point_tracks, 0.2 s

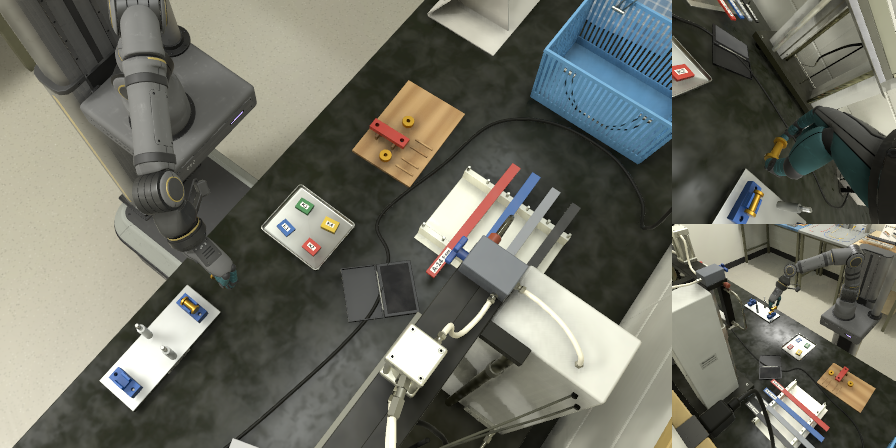R -206 96 1174, -9 48 87, 76 60 -25, 17, tips 13 19 104, 13 59 105, 5 37 53. Base. Camera 1222, 0 -37 -93
0: (214.7, 246.9, 1.069)
1: (212.2, 270.5, 1.179)
2: (226.9, 283.2, 1.169)
3: (0.013, 0.019, 0.104)
4: (0.013, 0.059, 0.105)
5: (0.005, 0.037, 0.053)
base: (0.000, 0.000, 0.000)

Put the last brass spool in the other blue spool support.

0: (179.8, 275.2, 1.053)
1: (181.3, 301.2, 1.159)
2: (190.0, 309.0, 1.153)
3: (0.014, 0.029, 0.103)
4: (0.014, 0.050, 0.103)
